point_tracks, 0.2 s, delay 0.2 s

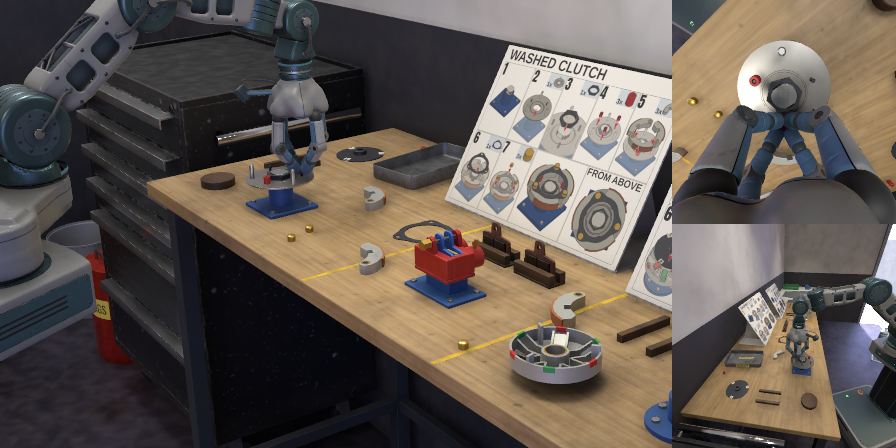R -63 -108 1930, 5 94 35, 73 -27 63, 7, tips 0 -13 156, 13 0 156, 0 12 156, -13 0 156. Base. Camera 654, -5 -94 -35
0: (296.3, 97.9, 1.888)
1: (294.6, 164.6, 1.921)
2: (305.6, 161.1, 1.938)
3: (0.000, -0.013, 0.156)
4: (0.013, 0.000, 0.156)
5: (0.000, 0.012, 0.156)
6: (-0.013, 0.000, 0.156)
base: (0.000, 0.000, 0.000)

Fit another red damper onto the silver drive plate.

0: (296.3, 99.6, 1.889)
1: (296.0, 165.8, 1.925)
2: (304.3, 163.1, 1.937)
3: (0.000, -0.008, 0.153)
4: (0.005, -0.001, 0.152)
5: (0.000, 0.005, 0.152)
6: (-0.004, -0.001, 0.152)
